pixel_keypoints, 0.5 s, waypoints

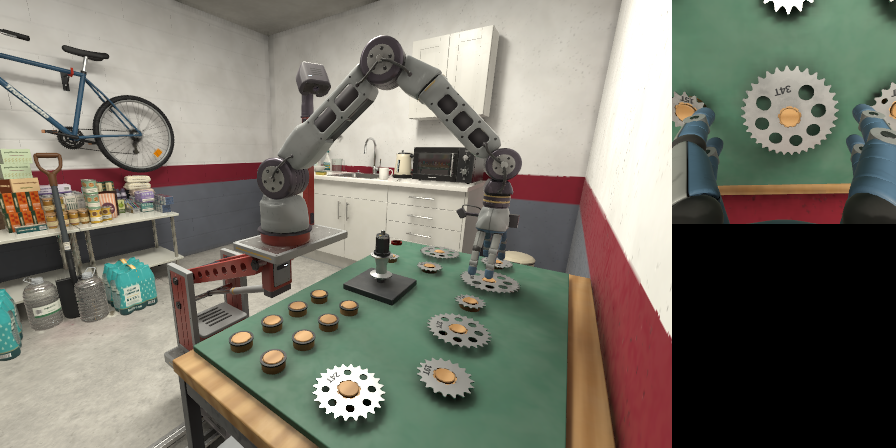R 392 101 778, -1 97 24, 61 -19 77, 126, tips 18 -80 144, 18 80 143, -18 80 143, -18 -80 143. Camera 359, 1 -97 -24

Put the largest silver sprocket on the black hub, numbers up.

R657516517652599507650568525t500501500i500500500m500500500r500500500
